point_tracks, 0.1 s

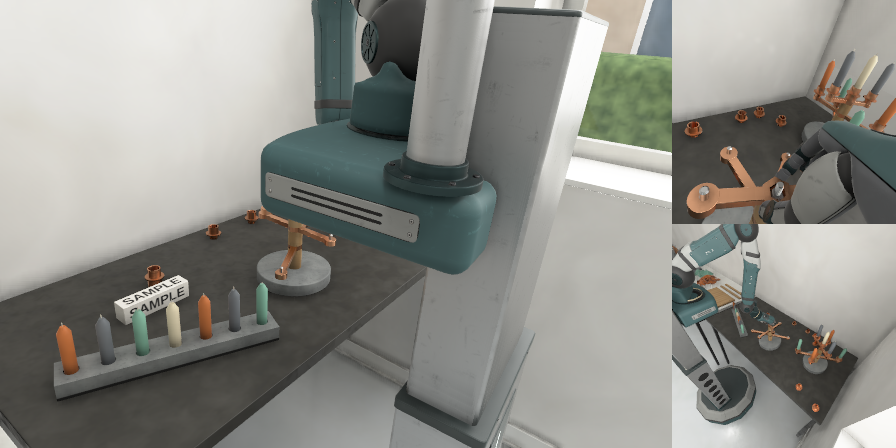R -91 -46 1055, -45 79 41, 17 -38 91, 14, tips 16 27 124, 16 67 125, 6 44 63. Base. Camera 1342, 7 -91 -40
0: (318.5, 158.9, 1.006)
1: (293.8, 205.7, 1.040)
2: (297.3, 200.7, 1.071)
3: (0.016, 0.027, 0.124)
4: (0.016, 0.067, 0.125)
5: (0.006, 0.044, 0.063)
base: (0.000, 0.000, 0.000)

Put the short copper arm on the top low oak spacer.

0: (318.5, 158.6, 1.005)
1: (293.6, 205.5, 1.039)
2: (297.4, 200.2, 1.071)
3: (0.015, 0.024, 0.124)
4: (0.016, 0.069, 0.125)
5: (0.006, 0.045, 0.063)
